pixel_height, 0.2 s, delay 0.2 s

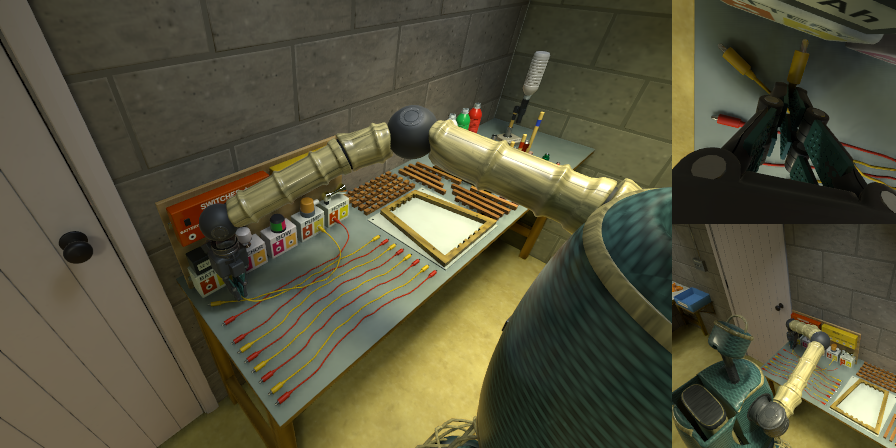R -263 719 606, 1 100 -1, 74 0 67, 5. Camera 762, 0 63 78, 100 -1 0

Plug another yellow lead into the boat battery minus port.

R233285043500500500495
